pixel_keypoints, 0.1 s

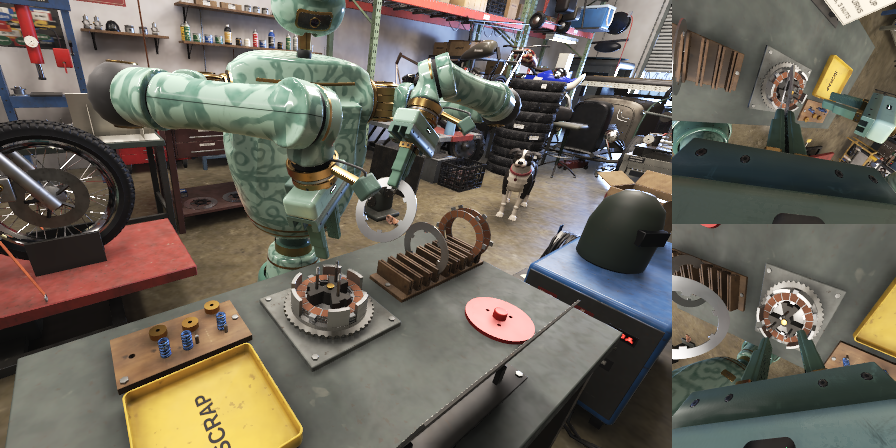R -13 27 536, 12 74 66, -40 64 -66, 37. L 113 -80 633, -37 93 1, -57 -22 -79, 2. Base. Camera 1304, 6 -90 -43

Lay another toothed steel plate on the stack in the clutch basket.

R477426479501492495487534498 L574354508546432484549439477 B500500500
